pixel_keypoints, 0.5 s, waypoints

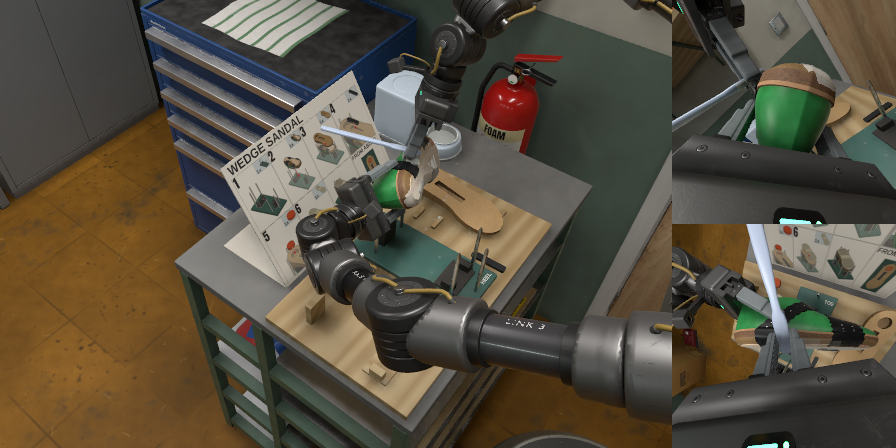R 140 -142 1170, -31 77 56, 10 -56 82, 17. L 119 -76 1198, 72 -51 48, 40 86 31, 74. Base. Camera 1096, 0 -67 -74

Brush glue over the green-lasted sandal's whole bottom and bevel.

R596310479570400486571393474 L518482498570464497554406499 B500500500
